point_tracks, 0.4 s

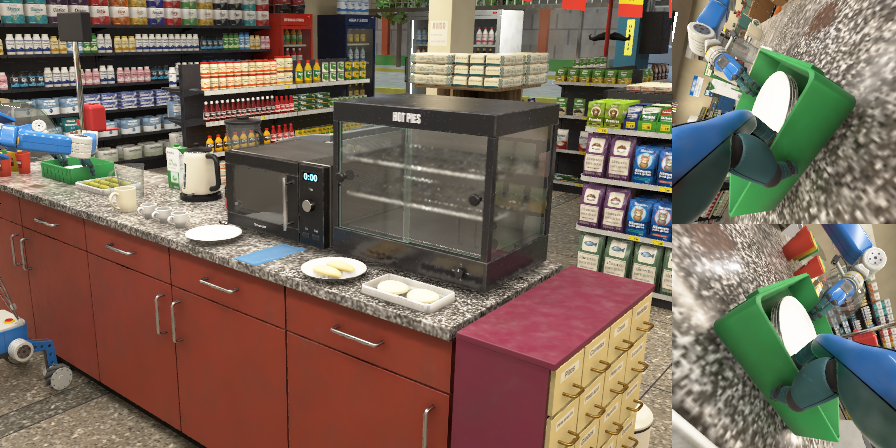R -1189 -246 3355, 23 84 50, -75 -18 64, 0, tips 15 39 124, 20 53 125, 1 53 125. L -1408 -300 3544, 22 84 50, -75 -18 64, 0, tips 15 -40 124, 21 -53 126, 5 -54 125. Base. Camera 700, 0 -96 -27
0: (81.1, 150.6, 3.295)
1: (92.2, 172.8, 3.349)
2: (90.1, 172.2, 3.361)
3: (0.015, 0.039, 0.124)
4: (0.020, 0.053, 0.125)
5: (0.001, 0.053, 0.125)
10: (51.8, 143.9, 3.485)
11: (60.8, 164.5, 3.550)
12: (62.7, 165.0, 3.538)
13: (0.015, -0.040, 0.124)
14: (0.021, -0.053, 0.126)
15: (0.005, -0.054, 0.125)
base: (0.000, 0.000, 0.000)

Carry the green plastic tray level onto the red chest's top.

0: (80.6, 143.2, 3.287)
1: (91.8, 165.6, 3.340)
2: (89.7, 165.1, 3.353)
3: (0.021, 0.074, 0.104)
4: (0.019, 0.030, 0.113)
5: (0.005, 0.039, 0.118)
10: (51.0, 137.0, 3.476)
11: (60.0, 157.8, 3.542)
12: (61.9, 158.3, 3.529)
13: (0.021, -0.074, 0.104)
14: (0.019, -0.027, 0.111)
15: (0.005, -0.040, 0.118)
